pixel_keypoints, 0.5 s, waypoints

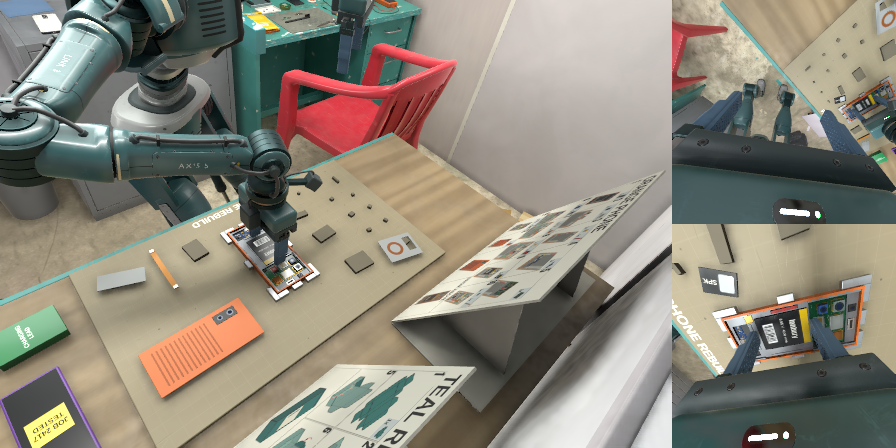R -130 37 755, -13 68 73, 65 61 -46, 71. L 28 -338 798, -12 68 72, -24 68 -69, 110. Base. Camera 614, 12 -68 -72

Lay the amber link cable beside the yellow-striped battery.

R430453490417503490444545493
